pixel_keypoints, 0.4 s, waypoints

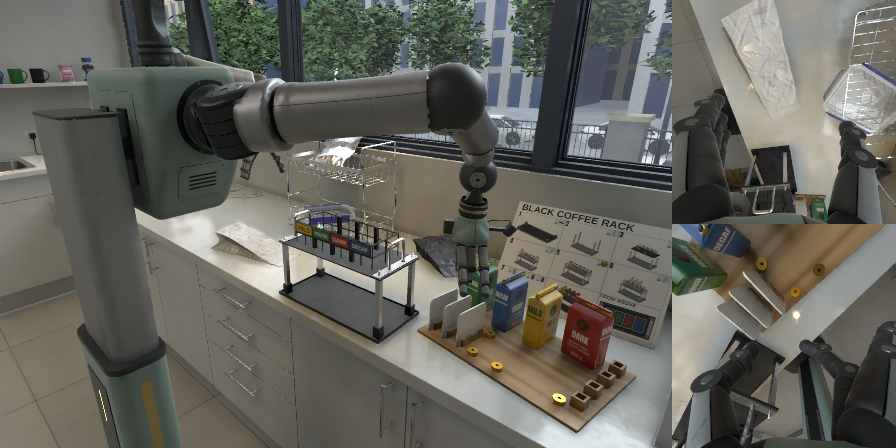R 292 114 974, -2 92 39, -6 39 -92, 46, tips 0 -38 145, 23 101 131, 0 26 146, -23 103 129. L -270 -195 1577, 1 94 34, 83 -20 52, 126, tips 0 76 145, 23 -74 147, 0 -74 147, -23 -74 147. Base. Camera 661, -2 -94 -34

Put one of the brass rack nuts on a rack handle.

R643538500637600490637616508t500511499i500499501m500490498r500497502 L425372500 B500500500
